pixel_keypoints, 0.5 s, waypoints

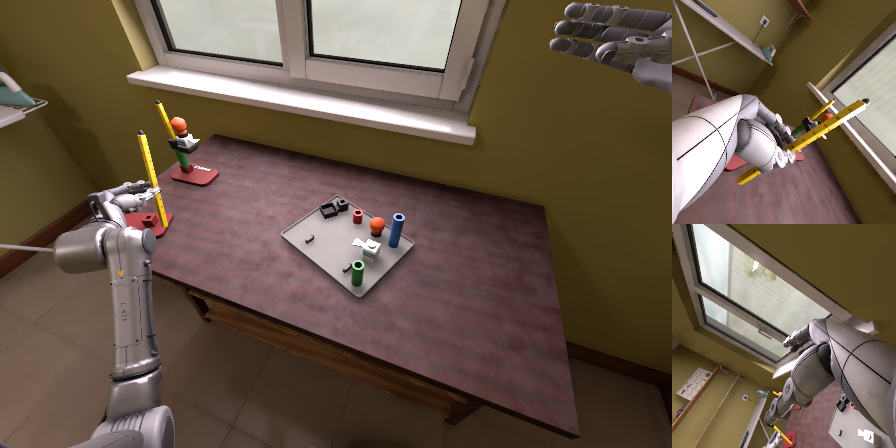R 282 -213 321, -97 -21 9, 21 -68 70, 104, tips 9 -10 133, 25 112 135, 7 113 135, -11 113 131. L -454 -84 716, 43 -43 79, 90 27 -34, 7, tips 16 -37 134, 26 -61 136, 7 -61 136, -11 -47 60. Base. Camera 622, 0 -70 -72

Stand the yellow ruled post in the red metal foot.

R865235500780232500734194499 L255482525291433515283434503t499488497i499506498m500506498r500501500 B500500500
